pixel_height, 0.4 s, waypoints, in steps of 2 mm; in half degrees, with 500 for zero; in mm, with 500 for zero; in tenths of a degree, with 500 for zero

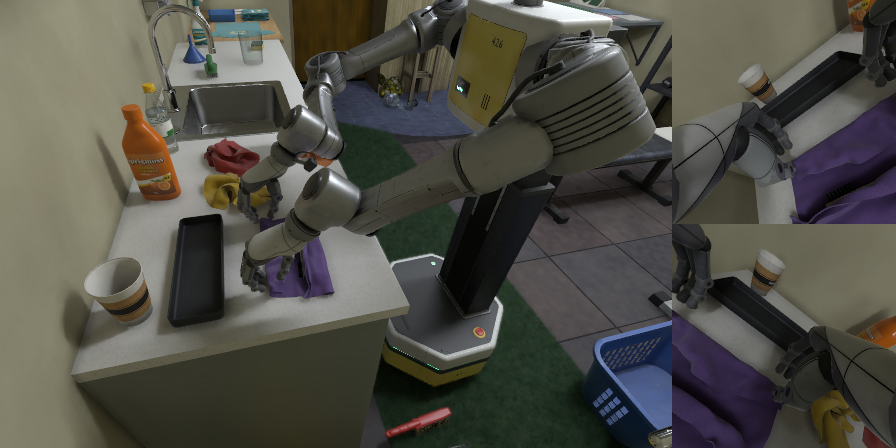R -161 542 643, -1 100 -3, -95 -2 -31, 20, tips 16 33 134, 25 69 136, 7 68 135, -12 69 131. L -116 541 453, -2 100 3, 98 2 20, 20, tips 16 -32 134, 25 -69 135, 7 -68 136, -11 -69 131. Base. Camera 1505, 2 66 75, 100 -3 0

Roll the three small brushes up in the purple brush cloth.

R263218473500500500495t501504499i500495499m500499500r500498500 L272281473500500500495t500498500i500503500m500502500r500501500 B500500500
